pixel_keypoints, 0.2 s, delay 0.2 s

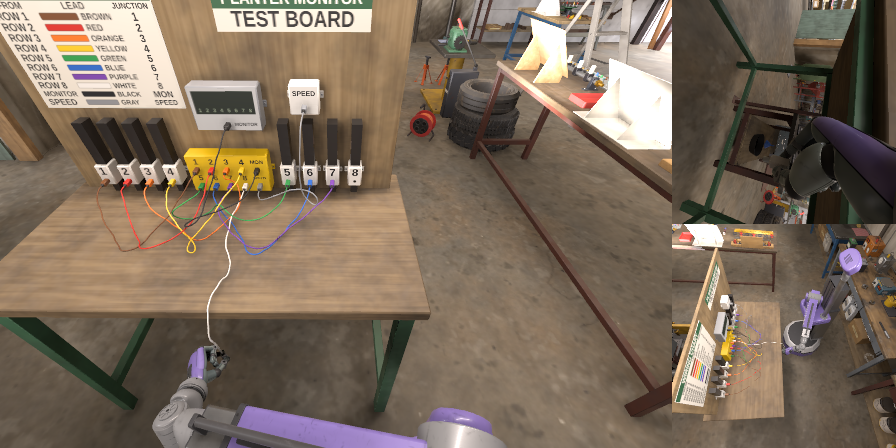R -312 372 845, 52 2 85, -75 -48 46, 0, tips 16 42 121, 15 65 122, 7 34 76, -8 28 65, -17 31 57. Base. Camera 1523, 0 -74 -67

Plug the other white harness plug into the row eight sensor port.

R320712415370704417367695421t505532480i506466486m500499495r500500498l501500501 B500500500
